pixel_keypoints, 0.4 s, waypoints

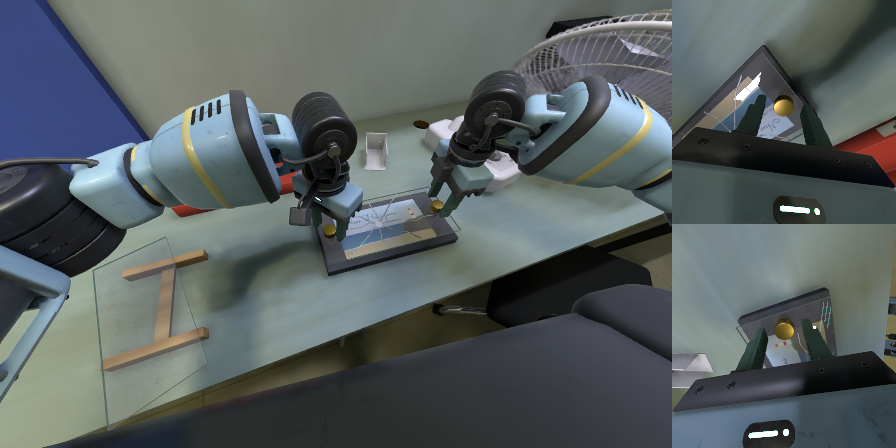R 226 -48 490, 0 58 81, 17 80 -57, 48. L -14 8 448, 1 60 80, -81 -46 35, 49. Base. Camera 1186, 0 -59 -81

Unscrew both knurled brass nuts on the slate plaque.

R626401506597459487605478525 L489440511485499496499511521 B500500500
